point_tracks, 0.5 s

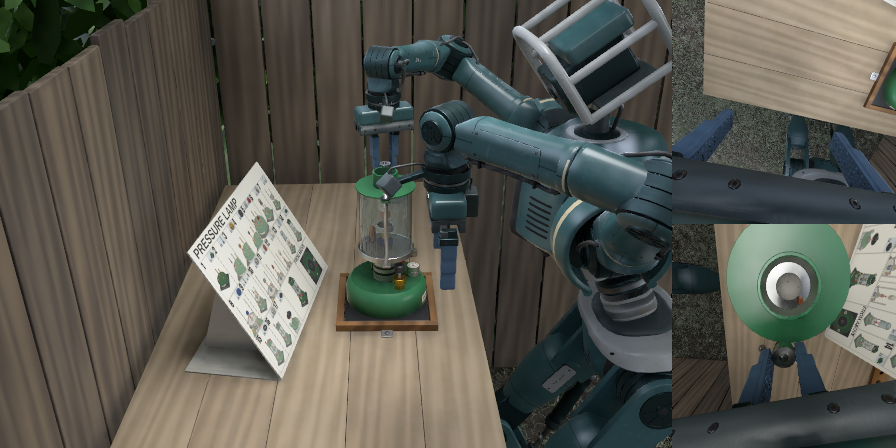R 100 -126 1529, 4 89 45, -97 15 -20, 25. L 160 53 1098, 4 89 45, 4 -45 89, 110. Base. Camera 881, -4 -89 -45
0: (382.7, 105.8, 1.475)
1: (393.9, 160.4, 1.534)
2: (373.1, 163.2, 1.525)
10: (445.0, 184.9, 1.044)
11: (439.2, 238.3, 1.156)
12: (447.0, 281.9, 1.041)
base: (0.000, 0.000, 0.000)

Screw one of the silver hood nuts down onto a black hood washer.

0: (383.0, 105.8, 1.475)
1: (390.5, 164.4, 1.515)
2: (376.8, 159.3, 1.543)
10: (445.0, 184.8, 1.044)
11: (439.1, 238.2, 1.156)
12: (447.0, 281.8, 1.041)
